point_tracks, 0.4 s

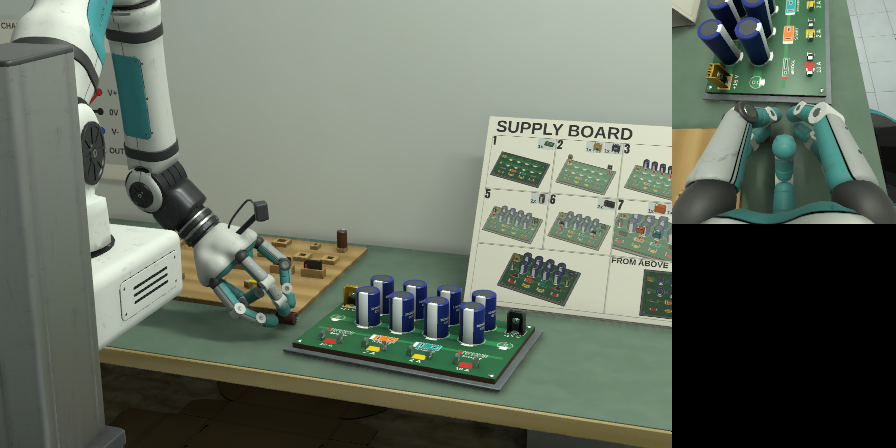R -84 123 1543, 69 72 2, -72 69 -9, 23, tips 0 -18 146, 18 -6 146, 12 16 147, 13 -17 93, -26 -7 147. Base. Camera 607, -1 -96 -30
0: (219.0, 248.4, 1.540)
1: (287.6, 298.1, 1.545)
2: (265.8, 319.0, 1.541)
3: (0.000, -0.018, 0.146)
4: (0.018, -0.006, 0.146)
5: (0.012, 0.016, 0.147)
6: (0.013, -0.017, 0.093)
7: (-0.026, -0.007, 0.147)
base: (0.000, 0.000, 0.000)

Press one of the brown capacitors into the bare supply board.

0: (211.3, 240.2, 1.560)
1: (279.0, 289.3, 1.565)
2: (257.2, 310.1, 1.561)
5: (0.012, 0.016, 0.146)
6: (0.012, -0.017, 0.093)
7: (-0.011, -0.002, 0.145)
